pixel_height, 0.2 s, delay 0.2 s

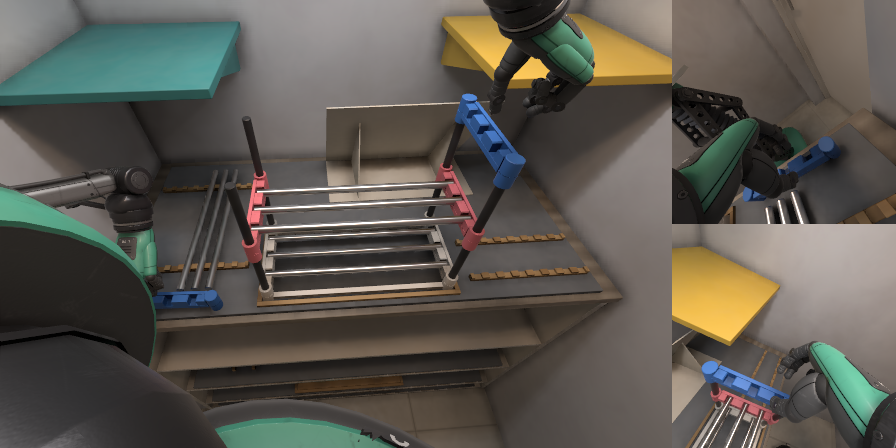R 247 206 399, 1 97 26, 100 -2 3, 34, tips 15 22 125, 24 71 125, 6 71 125, -10 40 66, -21 39 59. L -375 539 296, 0 100 -1, -3 1 100, 34, tips 15 -23 125, 24 -71 126, 6 -72 126, -10 -41 66, -21 -39 60. Base. Head 26 49. Camera 624, 0 75 66, 100 0 0

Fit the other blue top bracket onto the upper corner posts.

R515103418500500500501t500500500i500500500m500500500r500500499l500500500 L153296056500501500500t500500500m500500500r500500499l500500500 B500500500
